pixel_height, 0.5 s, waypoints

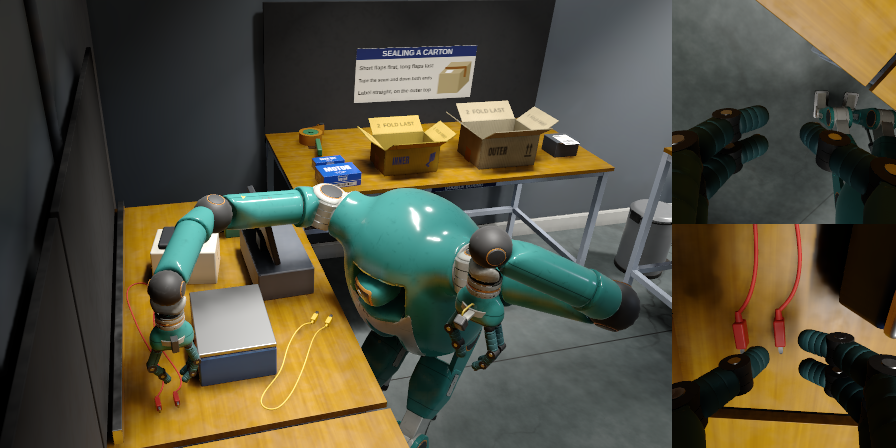R -313 973 1051, -1 100 2, 92 0 40, 20, tips 0 -19 145, 12 18 147, -12 18 147. L 282 772 910, 0 100 -1, -75 1 66, 21, tips 0 20 145, 12 -19 146, -12 -19 146. Base. Camera 1050, 2 48 87, 100 -4 0

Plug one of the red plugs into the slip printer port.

R173380059501501487490t500507498i500494499m500494499 L470354277501500500501t500500500i500500500m500500500 B500500500
